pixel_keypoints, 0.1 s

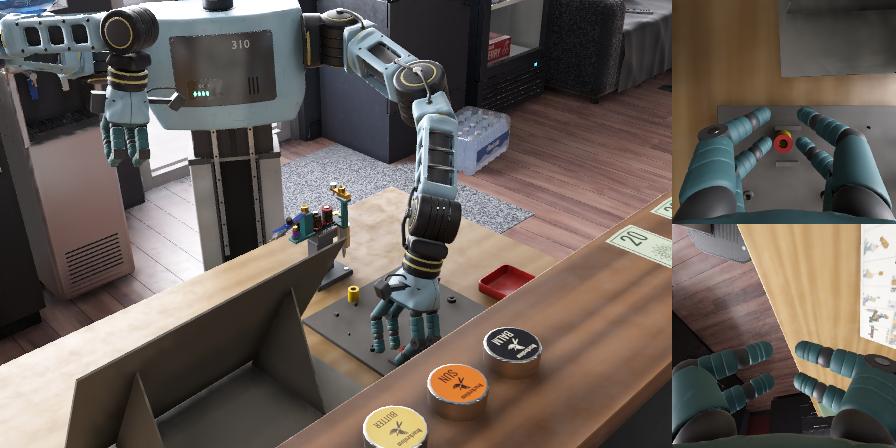R -343 -92 1239, -16 90 41, 40 44 -80, 18, tips 19 -17 109, 19 17 109, -19 17 109, -19 -17 109. L 99 199 1217, -22 94 27, -66 -35 66, 27, tips 19 21 131, 19 -22 131, -19 -22 131, -19 22 131. Base. Camera 1639, -3 -87 -49

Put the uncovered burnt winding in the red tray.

Rt500500500i500500500m500500500r500500500 L580561491549656492573678489t500500500i500500500m500500500r500500500
